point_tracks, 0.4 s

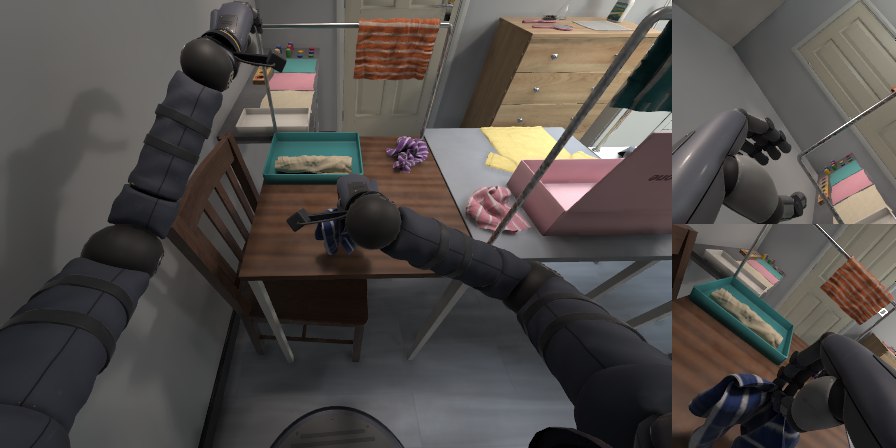R 21 -31 565, -3 35 94, -7 -93 35, 0, tips 16 44 122, 21 58 125, 4 56 125, -13 52 122, -27 54 110. L -171 -389 566, 4 -24 97, -3 97 24, 45, tips 15 -17 124, 21 -77 125, 4 -77 125, -12 -78 122, -28 -79 109. Base. Head -4 48. Camera 1347, 0 -67 -74
0: (349.1, 180.6, 0.452)
1: (345.0, 212.9, 0.561)
2: (344.3, 204.4, 0.568)
3: (0.016, 0.044, 0.122)
4: (0.021, 0.058, 0.125)
5: (0.004, 0.056, 0.125)
6: (-0.013, 0.052, 0.122)
7: (-0.027, 0.054, 0.110)
10: (232.4, 13.6, 0.450)
11: (256.6, 60.0, 0.574)
12: (255.2, 26.0, 0.558)
13: (0.015, -0.017, 0.124)
14: (0.021, -0.077, 0.125)
15: (0.004, -0.077, 0.125)
16: (-0.012, -0.078, 0.122)
17: (-0.028, -0.079, 0.109)
base: (0.000, 0.000, 0.000)
head: (-0.071, 0.838)

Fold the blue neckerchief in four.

0: (352.1, 210.9, 0.414)
1: (347.2, 240.5, 0.522)
2: (346.2, 231.1, 0.529)
3: (0.018, 0.056, 0.117)
4: (0.021, 0.048, 0.122)
5: (0.005, 0.052, 0.123)
10: (232.3, 13.6, 0.449)
11: (256.5, 60.1, 0.574)
12: (255.1, 25.9, 0.558)
16: (-0.012, -0.077, 0.122)
